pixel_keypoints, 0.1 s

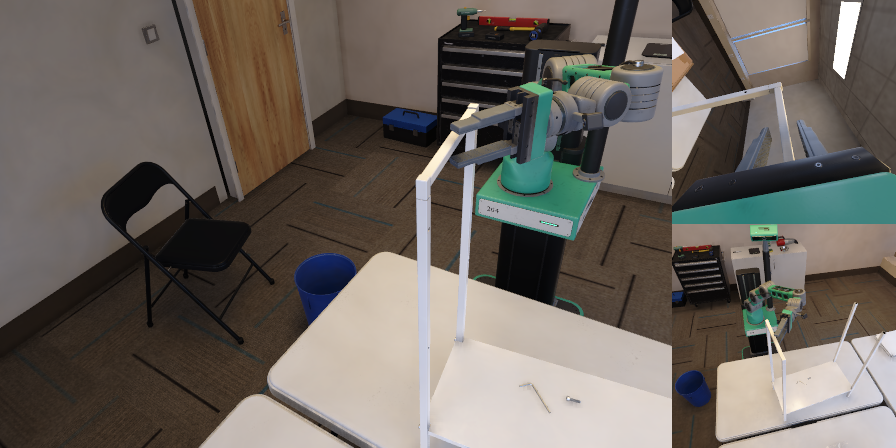R 188 -120 732, -92 31 -24, -12 -80 -59, 45. Camera 1050, -11 -81 -58

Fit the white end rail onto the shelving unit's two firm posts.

R706348497639423512644329480
